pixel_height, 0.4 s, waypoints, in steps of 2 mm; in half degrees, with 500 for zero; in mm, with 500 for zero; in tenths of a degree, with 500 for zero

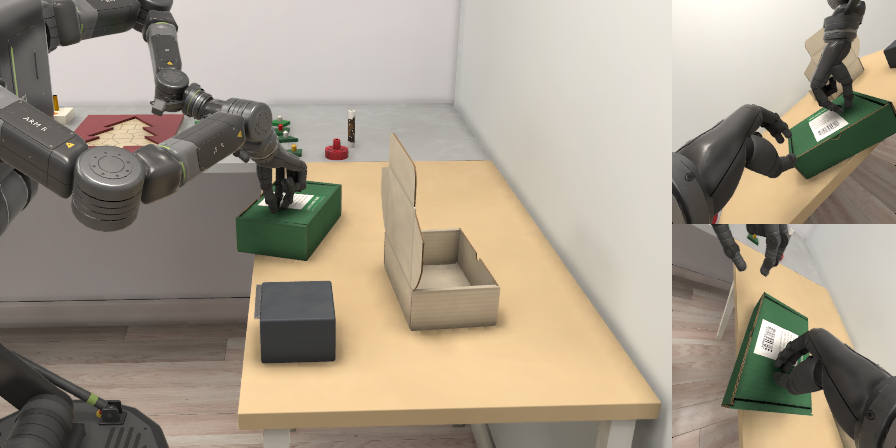R -110 570 1394, 0 100 0, 52 0 85, 5, tips 15 37 125, 24 57 125, 6 57 125, -10 40 66, -21 39 60. L -172 518 1553, 49 85 -21, -80 53 27, 24, tips 15 -27 124, 24 -67 125, 6 -66 125, -10 -40 66, -22 -39 60. Base. Camera 1455, 0 40 92, 100 -1 0

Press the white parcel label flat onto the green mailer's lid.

R293203442500500500500t499500500i500500500m500500500r500500500l501500500 L251151468500500500499t499500500i500500500m500500500r500500500l500500500 B500500500
